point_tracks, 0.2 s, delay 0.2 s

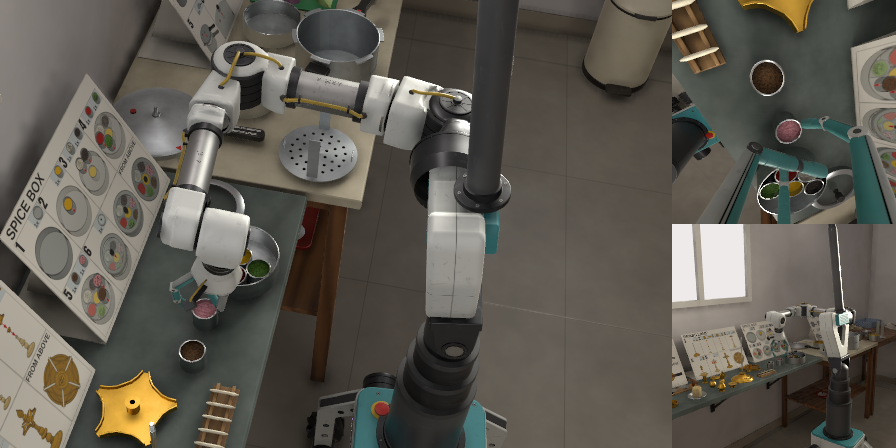R -232 152 1721, -20 46 87, -47 -82 32, 72, tips 0 53 155, 31 18 199, -33 19 199. Camera 1479, 8 -65 -76
0: (214.0, 279.7, 1.617)
1: (219.0, 327.8, 1.707)
2: (197.3, 285.1, 1.736)
3: (0.000, 0.053, 0.155)
4: (0.031, 0.018, 0.199)
5: (-0.033, 0.019, 0.199)

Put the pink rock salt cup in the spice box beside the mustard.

0: (214.3, 282.6, 1.623)
1: (218.9, 330.3, 1.713)
2: (197.3, 287.5, 1.742)
3: (0.000, 0.054, 0.154)
5: (-0.033, 0.019, 0.200)
